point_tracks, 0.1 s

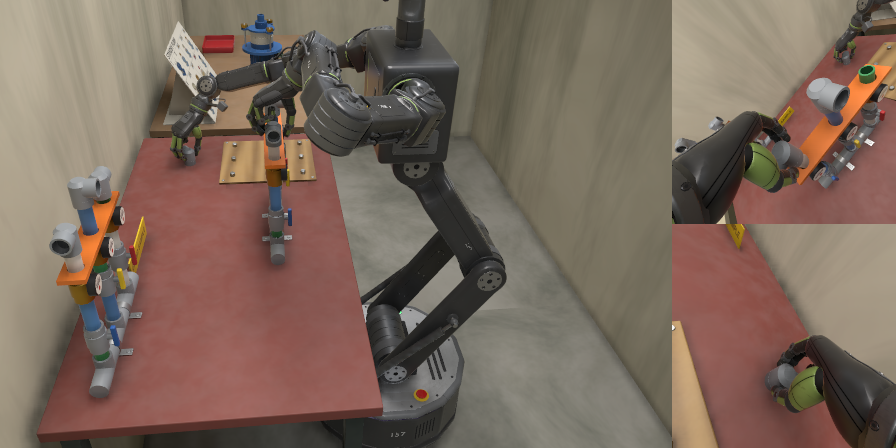R -470 -224 1866, -2 82 57, -74 37 -56, 29, tips 16 27 124, 24 71 125, 6 72 125, -10 40 63, -21 40 56. L -140 -214 1320, -2 82 57, 97 15 -19, 41, tips 15 -19 124, 24 -74 125, 7 -76 125, -10 -42 58, -22 -41 53. Base. Camera 1702, 2 -82 -57
0: (184.2, 118.8, 1.798)
1: (195.5, 151.1, 1.880)
2: (182.2, 155.6, 1.853)
3: (0.016, 0.027, 0.124)
4: (0.024, 0.071, 0.125)
5: (0.006, 0.072, 0.125)
6: (-0.010, 0.040, 0.063)
7: (-0.021, 0.040, 0.056)
10: (271.0, 78.1, 1.252)
11: (286.2, 130.6, 1.314)
12: (260.8, 127.4, 1.325)
13: (0.015, -0.019, 0.124)
14: (0.024, -0.074, 0.125)
15: (0.007, -0.076, 0.125)
16: (-0.010, -0.042, 0.058)
17: (-0.022, -0.041, 0.053)
base: (0.000, 0.000, 0.000)

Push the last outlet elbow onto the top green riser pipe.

0: (183.8, 115.3, 1.792)
1: (193.2, 148.5, 1.870)
2: (183.9, 151.7, 1.851)
3: (0.019, 0.059, 0.110)
4: (0.022, 0.053, 0.120)
5: (0.005, 0.053, 0.119)
6: (-0.010, 0.040, 0.060)
7: (-0.020, 0.041, 0.054)
10: (270.9, 74.4, 1.247)
11: (288.6, 127.6, 1.309)
12: (258.2, 123.8, 1.322)
13: (0.015, -0.013, 0.124)
14: (0.024, -0.081, 0.125)
15: (0.007, -0.081, 0.125)
16: (-0.010, -0.042, 0.062)
17: (-0.022, -0.040, 0.057)
